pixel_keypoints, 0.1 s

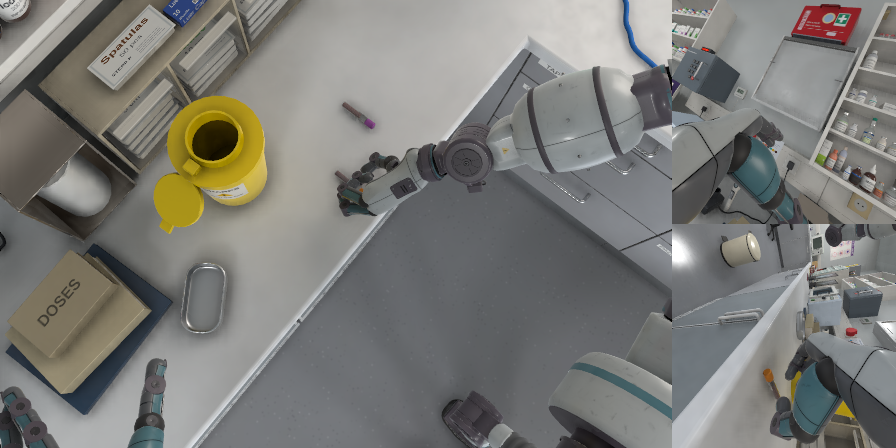R 32 -89 1169, -56 -31 77, -66 72 -19, 18, tips 24 31 133, 26 85 135, 8 54 93. L -264 176 654, -36 -78 51, 89 -13 43, 119, tips 21 13 152, 30 -130 154, 6 -130 154. Camera 1153, -1 -22 -98

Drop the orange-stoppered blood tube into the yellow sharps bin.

R554457504522419504507443504t500500500i500500500m500500501 L273888500
